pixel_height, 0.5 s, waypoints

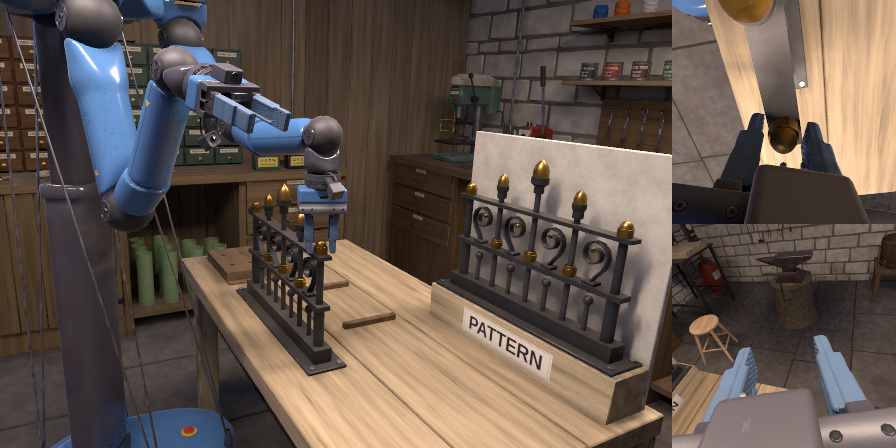R -98 46 734, 72 29 -63, -66 0 -75, 54. L -21 313 1012, 0 100 0, 99 0 13, 36. Base. Camera 573, 1 25 97, 100 -3 0

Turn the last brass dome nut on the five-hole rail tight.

R264119527 L320245260500500500483 B500500500
